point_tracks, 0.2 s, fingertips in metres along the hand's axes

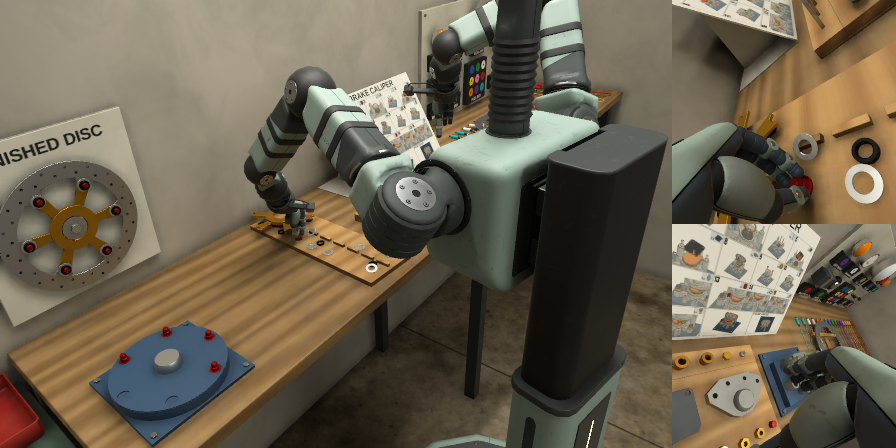R 269 -249 1313, 7 87 48, 23 -49 84, 81, tips 13 -10 103, 18 89 104, 3 90 105, -11 90 102. L -95 23 1271, 8 88 48, -20 48 -85, 5, tips 13 -30 104, 20 -48 105, 5 -48 105, -8 -34 53. Base. Camera 1511, -8 -87 -49
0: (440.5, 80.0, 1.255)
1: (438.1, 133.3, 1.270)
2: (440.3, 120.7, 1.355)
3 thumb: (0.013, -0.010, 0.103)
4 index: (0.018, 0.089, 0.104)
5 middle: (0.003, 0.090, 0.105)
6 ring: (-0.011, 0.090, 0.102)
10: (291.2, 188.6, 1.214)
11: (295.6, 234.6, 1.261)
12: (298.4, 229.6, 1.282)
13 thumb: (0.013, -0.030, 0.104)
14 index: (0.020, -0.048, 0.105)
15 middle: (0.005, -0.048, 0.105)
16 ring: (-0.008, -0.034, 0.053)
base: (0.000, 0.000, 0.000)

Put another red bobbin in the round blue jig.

0: (440.4, 80.0, 1.255)
1: (438.0, 133.4, 1.271)
2: (440.2, 120.7, 1.356)
10: (290.9, 187.3, 1.213)
11: (295.7, 232.9, 1.262)
12: (297.8, 229.0, 1.279)
13 thumb: (0.013, -0.034, 0.103)
14 index: (0.020, -0.047, 0.105)
15 middle: (0.005, -0.046, 0.105)
16 ring: (-0.008, -0.035, 0.051)
